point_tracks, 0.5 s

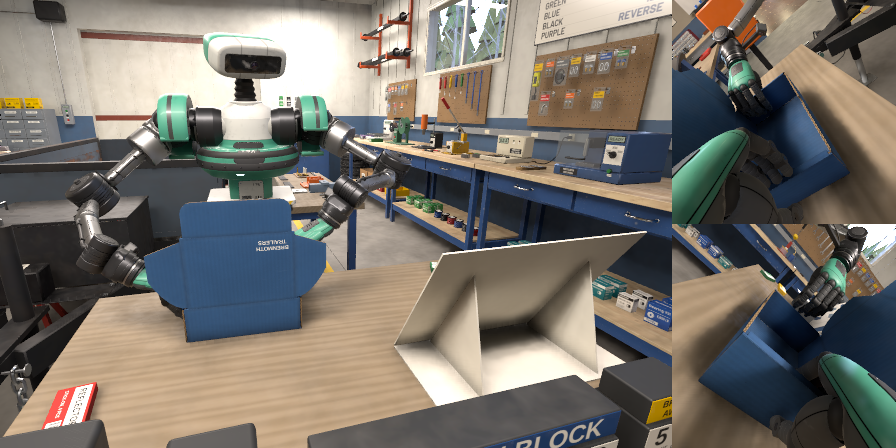R -318 199 805, 32 92 23, 93 -35 10, 5, tips 15 38 123, 22 56 124, 4 58 124, -13 60 121, -28 64 109. L -78 114 870, -3 96 28, 96 -5 28, 30, tips 15 -25 124, 21 -69 126, 4 -69 125, -12 -70 121, -27 -72 109. Base. Camera 1252, 0 -96 -29
0: (166.1, 265.1, 0.777)
1: (184.1, 316.1, 0.803)
2: (195.0, 311.9, 0.806)
3: (0.015, 0.038, 0.123)
4: (0.022, 0.056, 0.124)
5: (0.004, 0.058, 0.124)
6: (-0.013, 0.060, 0.121)
7: (-0.028, 0.064, 0.109)
10: (302.2, 222.6, 0.836)
11: (312.1, 270.3, 0.877)
12: (291.4, 272.1, 0.863)
13: (0.015, -0.025, 0.124)
14: (0.021, -0.069, 0.126)
15: (0.004, -0.069, 0.125)
16: (-0.012, -0.070, 0.121)
17: (-0.027, -0.072, 0.109)
base: (0.000, 0.000, 0.000)

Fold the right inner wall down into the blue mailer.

0: (153.4, 270.0, 0.775)
1: (183.9, 316.1, 0.803)
2: (191.7, 311.2, 0.804)
3: (0.018, 0.067, 0.108)
4: (0.020, 0.044, 0.118)
5: (0.004, 0.052, 0.121)
6: (-0.013, 0.058, 0.120)
7: (-0.027, 0.060, 0.108)
10: (302.3, 225.7, 0.839)
11: (313.0, 272.8, 0.881)
12: (292.3, 275.0, 0.867)
13: (0.015, -0.024, 0.124)
14: (0.022, -0.069, 0.126)
17: (-0.027, -0.071, 0.109)
base: (0.000, 0.000, 0.001)
